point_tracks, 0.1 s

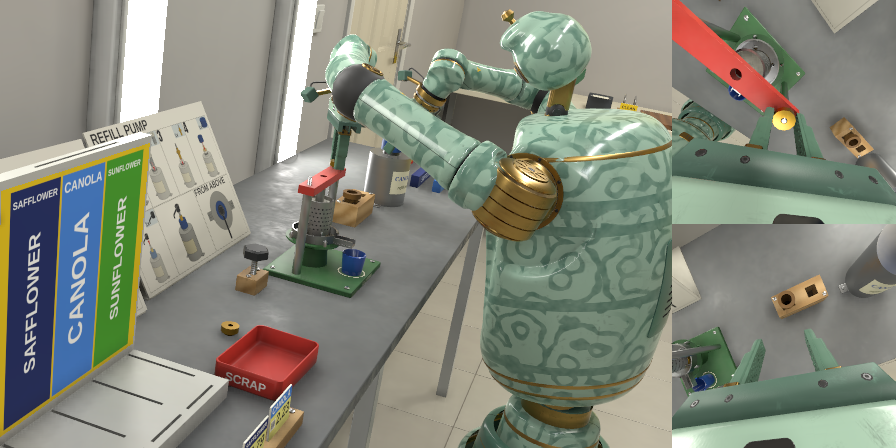R 135 -176 1921, -50 73 48, 50 -21 84, 56. L 4 -128 1733, -15 94 32, -20 -34 92, 29. Base. Camera 639, 15 -94 -32
0: (424.3, 102.3, 1.864)
1: (387.6, 146.9, 1.889)
2: (402.5, 142.5, 1.953)
10: (345.7, 102.1, 1.695)
11: (334.4, 156.8, 1.756)
12: (339.2, 163.4, 1.711)
base: (0.000, 0.000, 0.000)

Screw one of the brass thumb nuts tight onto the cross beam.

10: (345.8, 101.9, 1.695)
11: (337.1, 157.7, 1.751)
12: (336.7, 162.4, 1.714)
